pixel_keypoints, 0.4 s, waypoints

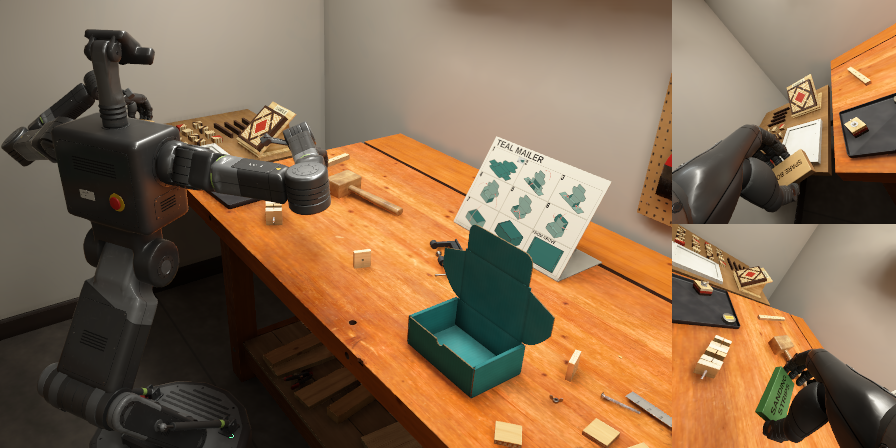R -81 -135 1834, 4 80 61, 21 -60 77, 70, tips 16 5 125, 21 89 126, 4 90 126, -12 85 122, -27 87 109. L -651 -344 2112, 12 75 65, -44 62 -64, 30, tips 15 -22 125, 21 -67 125, 4 -67 125, -12 -66 122, -27 -87 110. Base. Camera 934, 0 -89 -46

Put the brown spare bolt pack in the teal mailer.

R470378499469441503475420496t501511500i500491500m500497499r500501500l500500500 L296300499305351501312342497t500486497i500506499m501503499r500502500l500497499 B492454460
